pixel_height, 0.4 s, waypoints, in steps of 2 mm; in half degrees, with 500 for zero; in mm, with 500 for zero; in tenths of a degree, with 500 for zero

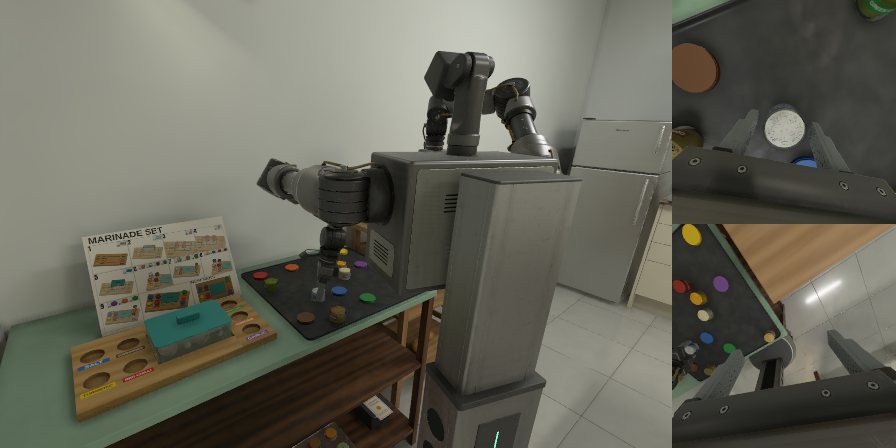R 378 223 1310, 0 100 0, 95 0 31, 110. L -46 586 1058, -22 98 -1, -6 0 100, 66. Base. Camera 1402, 1 30 95, 100 -3 0

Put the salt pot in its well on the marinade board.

R430180589 L318291408500500500471 B500500500
